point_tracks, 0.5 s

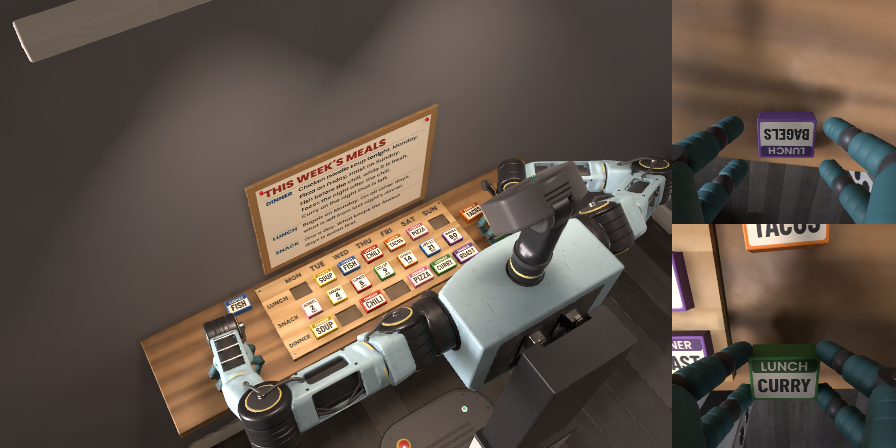R 431 21 1694, 5 60 80, 87 -42 26, 44, tips 19 -30 130, 19 31 131, -19 30 131, -19 -30 131. L -228 352 1493, 3 58 82, 81 -49 32, 57, tips 19 36 131, 19 -37 131, -19 -36 131, -19 36 131. Base. Camera 1461, -3 -58 -82
0: (504.2, 202.6, 1.598)
1: (487.1, 235.8, 1.686)
2: (506.4, 225.7, 1.703)
3: (0.019, -0.030, 0.130)
4: (0.019, 0.031, 0.131)
5: (-0.019, 0.030, 0.131)
6: (-0.019, -0.030, 0.131)
10: (229.8, 352.0, 1.395)
11: (252.0, 364.0, 1.505)
12: (223.8, 382.5, 1.480)
13: (0.019, 0.036, 0.131)
14: (0.019, -0.037, 0.131)
15: (-0.019, -0.036, 0.131)
16: (-0.019, 0.036, 0.131)
base: (0.000, 0.000, 0.000)

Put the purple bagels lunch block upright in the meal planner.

0: (504.5, 203.1, 1.601)
1: (489.7, 235.0, 1.691)
2: (504.5, 227.3, 1.704)
3: (0.018, -0.015, 0.126)
4: (0.019, 0.006, 0.123)
5: (-0.019, 0.006, 0.123)
6: (-0.019, -0.006, 0.123)
10: (230.5, 351.8, 1.396)
11: (252.7, 363.6, 1.506)
12: (224.8, 382.2, 1.482)
15: (-0.019, -0.037, 0.131)
16: (-0.019, 0.037, 0.131)
